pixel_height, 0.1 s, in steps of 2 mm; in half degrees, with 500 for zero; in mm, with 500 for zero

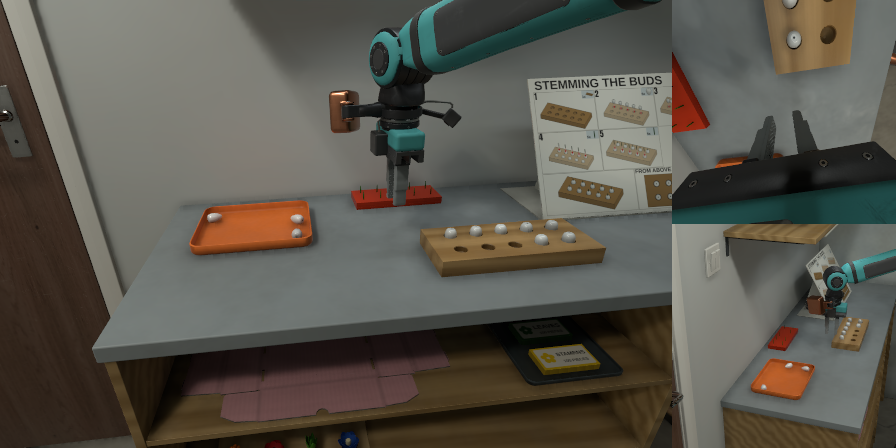R 98 260 656, -1 100 1, 20 1 -98, 25. Camera 1155, -1 43 90, 100 3 0

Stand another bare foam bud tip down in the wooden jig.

R373194446505464486500
